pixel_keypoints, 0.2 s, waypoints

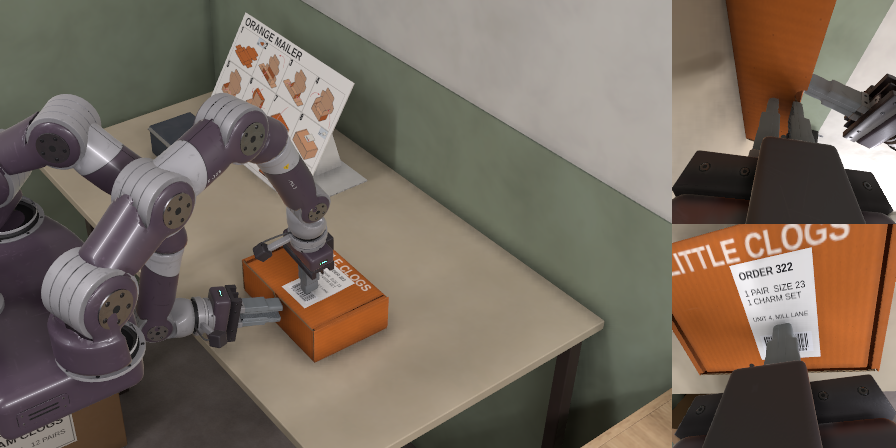R -50 112 1957, 0 68 73, 57 60 -56, 0. L -115 158 1944, 92 -4 39, 19 -83 -53, 14. Base. Camera 1349, 0 -80 -60

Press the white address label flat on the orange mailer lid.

R467517493466577493472587493 L374633500438617501435635499 B499500500
